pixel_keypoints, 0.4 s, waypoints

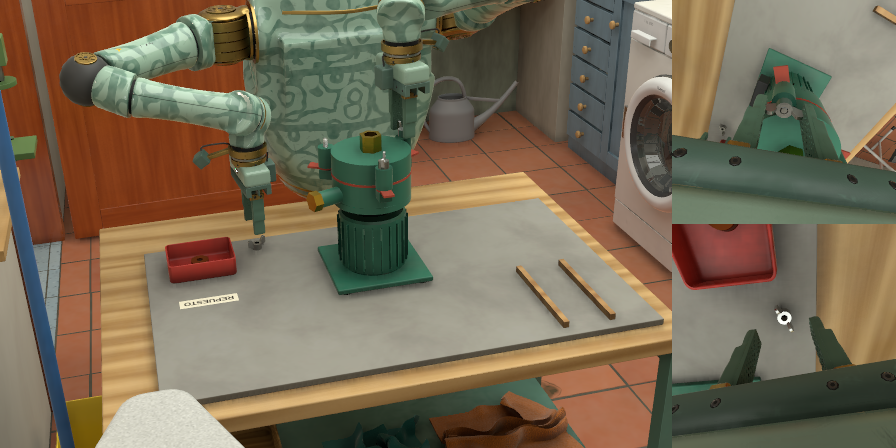R -152 -7 1739, 4 89 46, -35 -41 84, 54. L 116 -169 1620, 4 89 45, 40 40 -83, 37. Base. Camera 836, -4 -89 -45

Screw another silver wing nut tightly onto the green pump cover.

R413405500 L564252500563355510568350490 B500500500
